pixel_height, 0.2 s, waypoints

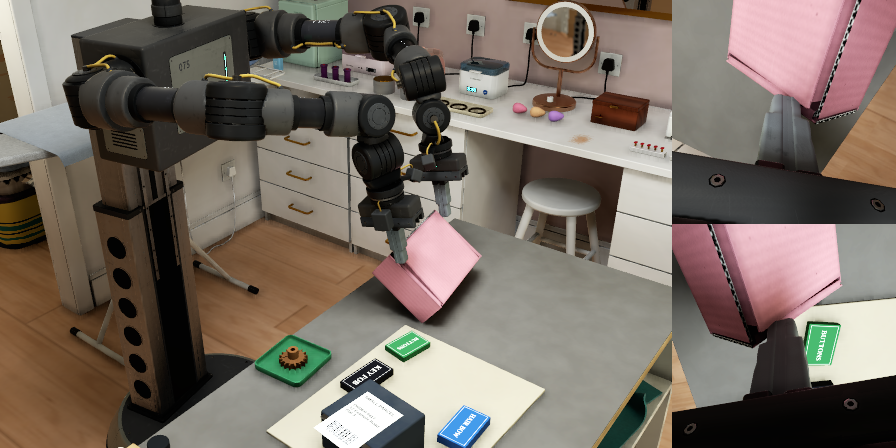R 107 740 1253, 21 98 -6, 85 -21 -49, 0. L 214 740 1440, 16 97 -16, -85 22 48, 0. Base. Camera 881, -1 47 88, 100 2 0

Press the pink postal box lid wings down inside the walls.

R396254139497499493501 L440210139496501494501 B500500500
